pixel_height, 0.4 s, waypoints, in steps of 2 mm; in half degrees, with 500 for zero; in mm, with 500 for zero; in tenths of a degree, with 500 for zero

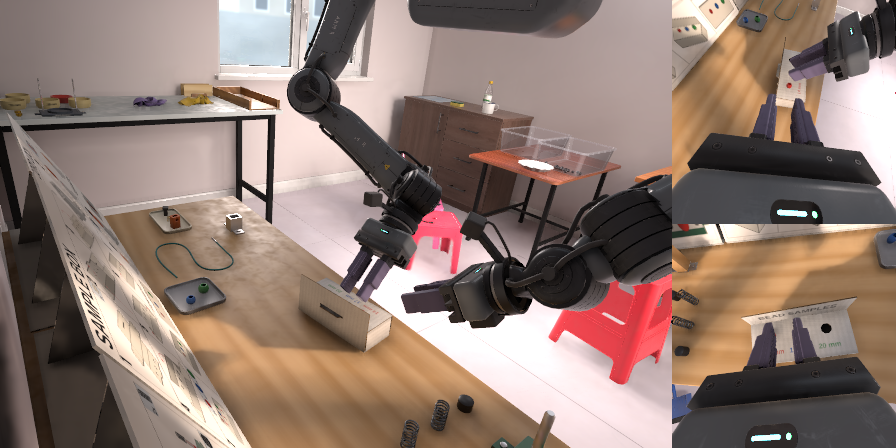R 71 404 640, -49 69 -54, -74 0 68, 26. L 151 347 535, -62 56 55, 67 1 74, 24. Base. Camera 1285, 4 41 91, 100 -9 0

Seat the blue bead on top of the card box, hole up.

R284251447500476501500 L417297469
